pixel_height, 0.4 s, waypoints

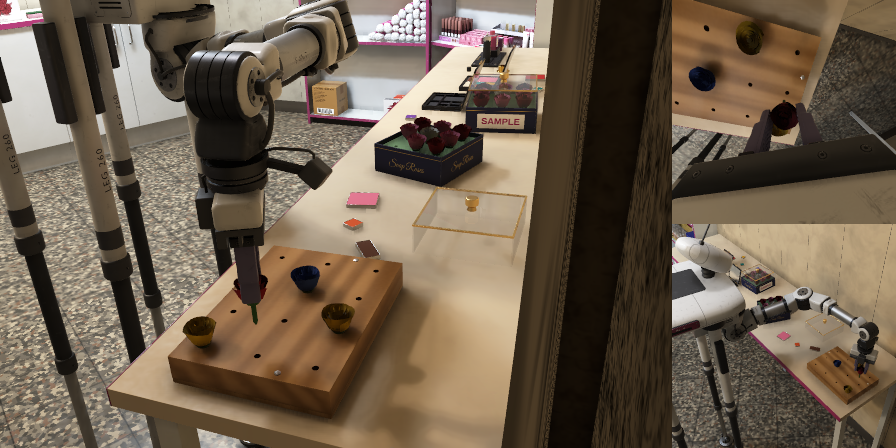R -118 371 615, -1 100 0, 9 0 -100, 33. Base. Camera 510, -3 44 90, 100 6 0

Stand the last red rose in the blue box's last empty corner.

R271228169500500499497 B500500500
